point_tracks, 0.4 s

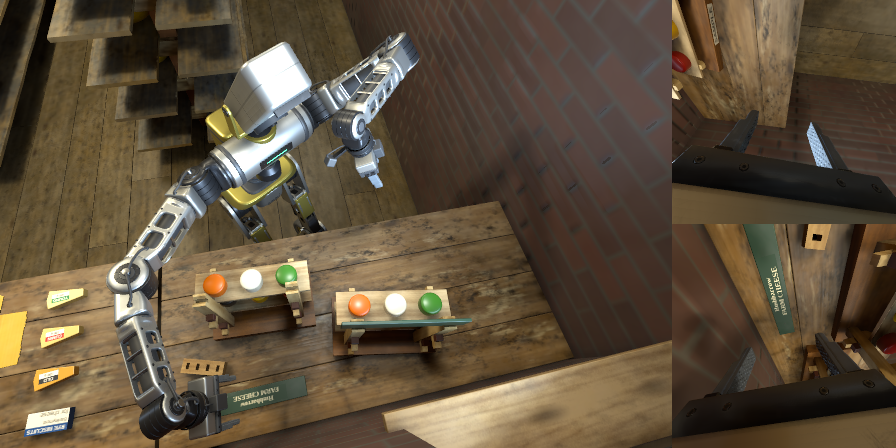R -251 424 788, 32 34 88, -22 -88 42, 84. L 111 -144 904, 40 37 84, -8 -90 43, 69. Base. Camera 1119, 4 -43 -90
0: (195.9, 406.8, 0.682)
1: (232.6, 423.6, 0.767)
2: (229.0, 375.8, 0.810)
10: (360.8, 146.2, 0.803)
11: (373.0, 157.7, 0.923)
12: (377.2, 184.4, 0.885)
base: (0.000, 0.000, 0.000)

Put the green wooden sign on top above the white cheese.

0: (203.5, 407.8, 0.715)
1: (237.9, 423.8, 0.799)
2: (234.2, 377.8, 0.843)
10: (360.9, 146.2, 0.803)
11: (373.1, 157.7, 0.923)
12: (377.3, 184.4, 0.885)
